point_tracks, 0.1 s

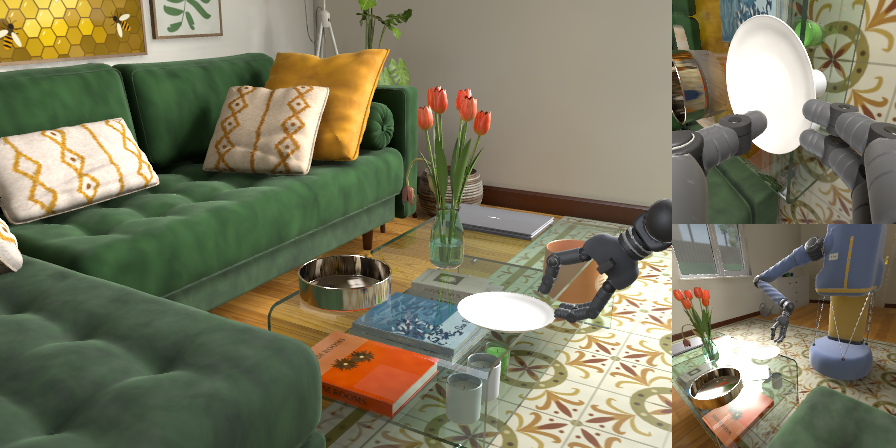R 441 147 1366, -57 58 59, 60 78 -19, 31, tips 0 -27 176, 15 26 177, -15 26 178. Camera 627, -2 -95 -30
0: (603.7, 263.8, 1.296)
1: (547.5, 286.5, 1.371)
2: (564.2, 306.7, 1.361)
3: (0.000, -0.027, 0.176)
4: (0.015, 0.026, 0.177)
5: (-0.015, 0.026, 0.178)

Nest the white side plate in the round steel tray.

0: (614.5, 270.6, 1.289)
1: (555.8, 289.8, 1.364)
2: (571.9, 311.1, 1.356)
3: (0.000, -0.028, 0.176)
5: (-0.015, 0.027, 0.177)
